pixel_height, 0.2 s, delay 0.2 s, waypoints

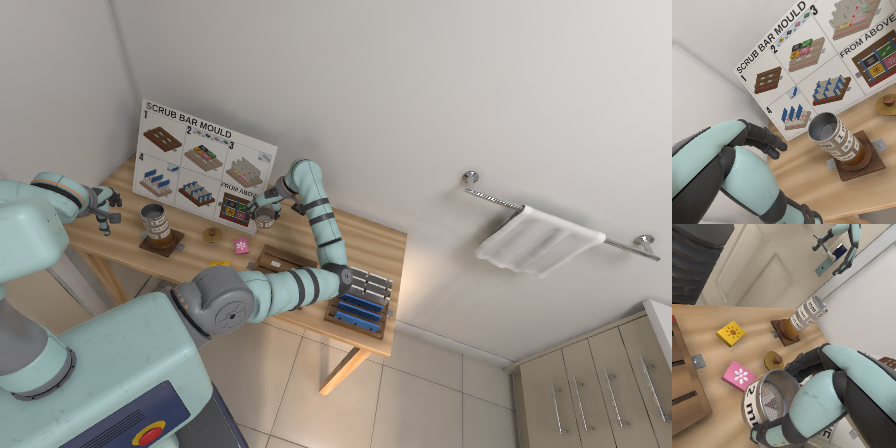R -39 765 604, 0 100 1, -99 1 -12, 51, tips 13 7 105, 17 71 106, 3 70 105. L -376 677 470, 0 100 1, 14 1 -99, 70, tips 12 2 104, 18 -81 105, 3 -81 105. Base. Camera 893, 18 77 62, 97 -23 0

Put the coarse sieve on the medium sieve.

R247213150499502501486t501519498i499488499m500493499 L093223230499489500499t500499500i500500500m500501500 B500500500
